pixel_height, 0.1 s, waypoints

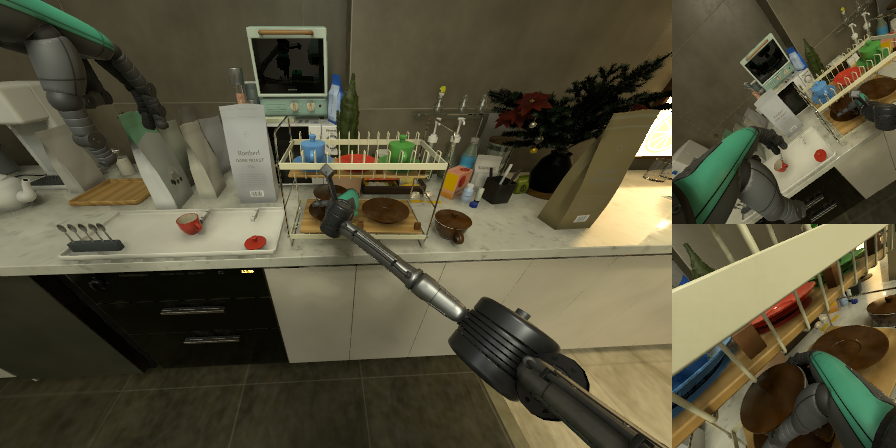R -10 339 604, -49 41 77, 84 0 54, 96, tips 13 -16 117, 22 106 123, 4 101 125, -13 99 122, -28 99 105. L -247 70 282, -1 98 17, 0 17 -98, 76, tips 15 -1 125, 24 -92 125, 7 -92 125, -10 -40 66, -21 -39 60. Base. Head 0 30. Camera 468, 0 59 81, 100 0 0

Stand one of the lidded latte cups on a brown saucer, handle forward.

R332192149500500500492t504531508i498477504m501482499r500500500l500500500 L131133398500500500501t500501500i500500500m500500500r500500499l501500499 B500500500 E503504
